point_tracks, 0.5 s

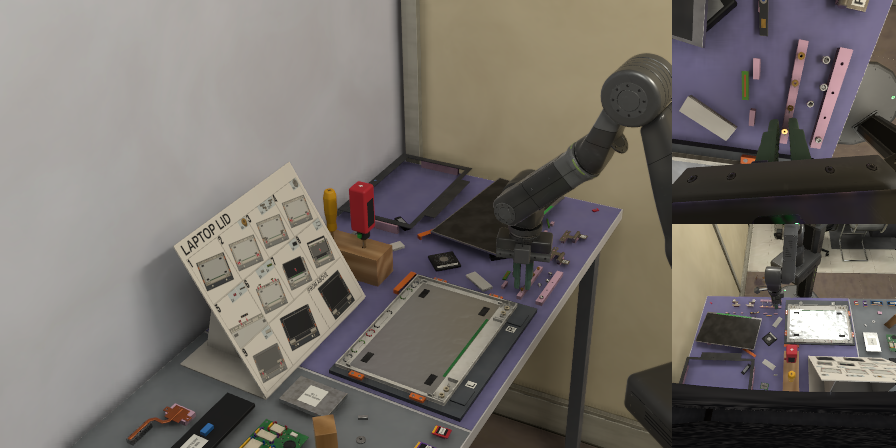R 401 126 1898, 7 85 52, 95 10 -30, 11. Base. Camera 1142, -7 -85 -52
0: (523.9, 234.2, 1.836)
1: (514.3, 280.5, 1.903)
2: (529.0, 282.3, 1.893)
base: (0.000, 0.000, 0.000)

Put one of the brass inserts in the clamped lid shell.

0: (523.8, 234.3, 1.836)
1: (516.0, 280.9, 1.902)
2: (527.3, 282.2, 1.895)
